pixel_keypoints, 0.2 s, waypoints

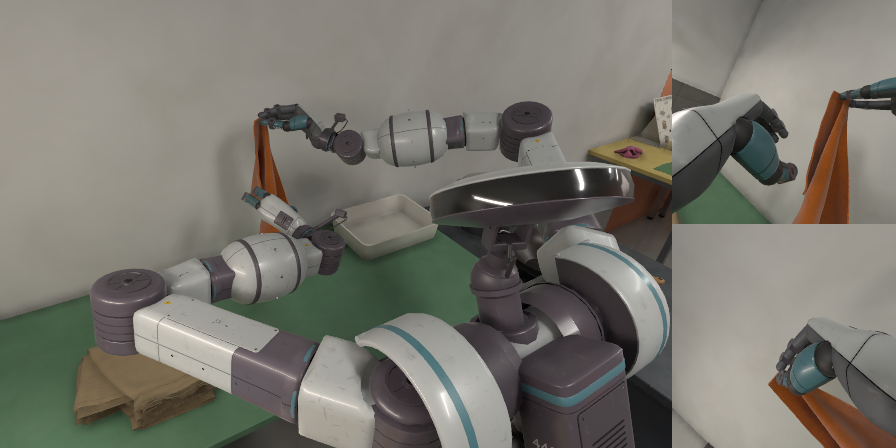R -197 -288 1217, -98 8 -18, -19 -73 66, 0, tips 22 51 152, 30 70 154, 6 69 153. L -185 -60 1178, -38 -25 89, 76 47 45, 51, tips 22 -22 153, 30 -93 155, 6 -94 154. Base. Camera 962, 3 -85 -53

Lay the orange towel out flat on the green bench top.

R471342501429348500429342500t503527488i499480491m501491496 L439466521437461517418443521t500499500i500502500m500500500 B500500500
